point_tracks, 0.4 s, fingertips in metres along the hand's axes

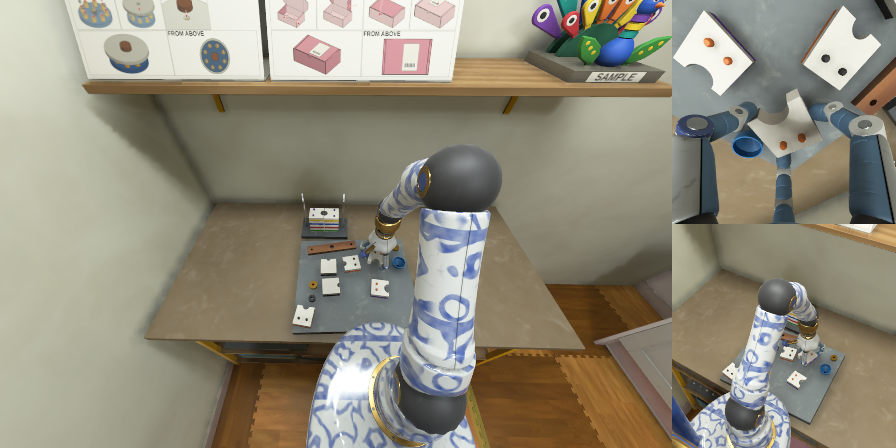R 153 120 815, 1 62 78, -20 -77 61, 65, tips 0 -41 147, 33 19 146, -36 20 146. Base. Camera 777, 0 -66 -75
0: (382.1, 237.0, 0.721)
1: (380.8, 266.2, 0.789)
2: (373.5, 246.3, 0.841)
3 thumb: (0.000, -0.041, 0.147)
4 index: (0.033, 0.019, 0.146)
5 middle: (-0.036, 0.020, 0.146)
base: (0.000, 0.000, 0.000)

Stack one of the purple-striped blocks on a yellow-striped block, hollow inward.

0: (381.4, 237.0, 0.721)
1: (379.6, 264.3, 0.794)
2: (373.6, 247.9, 0.837)
3 thumb: (0.000, -0.034, 0.146)
4 index: (0.027, 0.016, 0.144)
5 middle: (-0.027, 0.014, 0.144)
base: (0.000, 0.067, 0.000)
